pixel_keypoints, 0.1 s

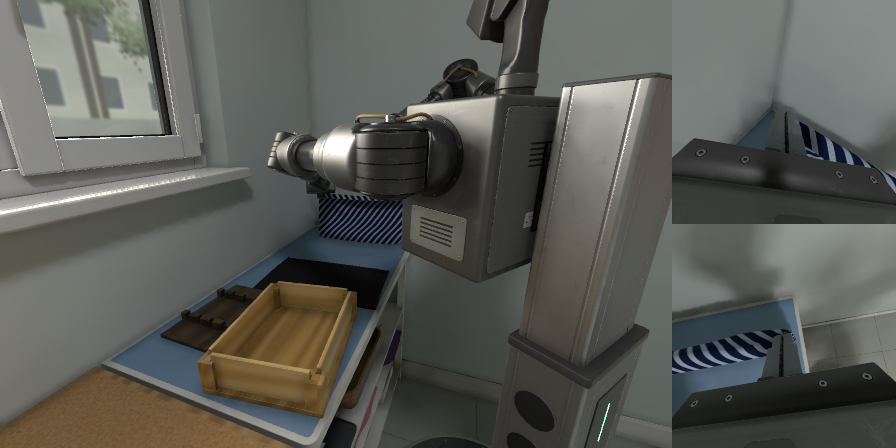R 256 -112 1179, 20 66 72, 94 8 -33, 2. L -64 -136 1288, -6 10 99, 100 -3 7, 2. Base. Camera 456, -2 -96 -29

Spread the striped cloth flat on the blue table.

R567407522567442522570442526 L489433521488438519486438519 B500500500
